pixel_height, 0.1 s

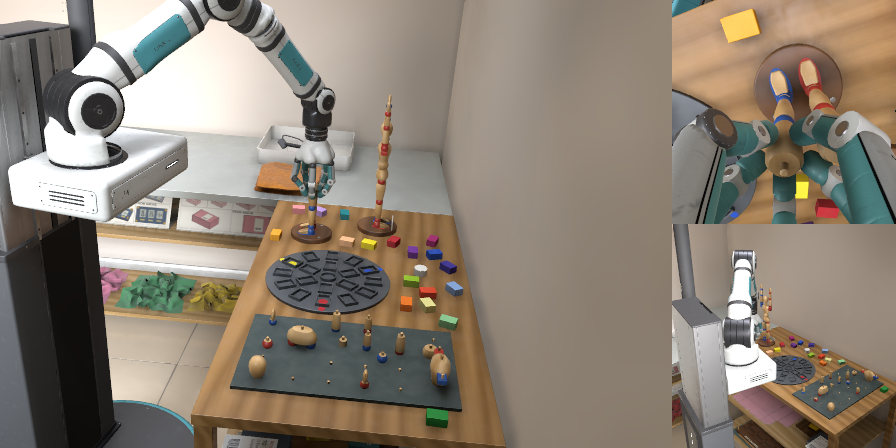R -20 649 1628, 0 100 0, 97 0 23, 25, tips 0 -21 146, 20 -7 147, 12 17 146, -11 16 147, -19 -6 147. Base. Camera 790, 3 41 91, 100 -6 0

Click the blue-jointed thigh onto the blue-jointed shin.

R312190141500500500502t500498499i502499499m502501499r499501499l499499499 B500500500
